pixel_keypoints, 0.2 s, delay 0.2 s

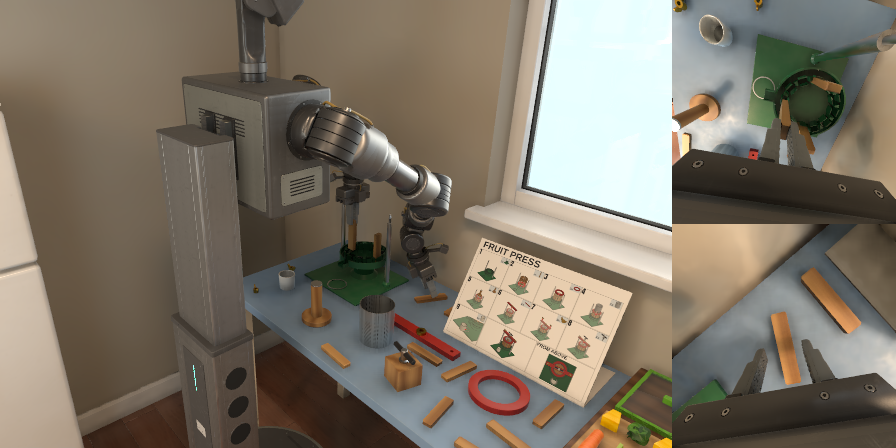R 308 213 1703, 36 82 45, 25 39 -89, 49. L 54 -13 1731, -1 92 39, 76 -25 60, 11. Base. Camera 1667, 1 -92 -40

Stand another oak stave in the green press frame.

R582561504588595504597610504 L516451506518500504513502507 B500500500
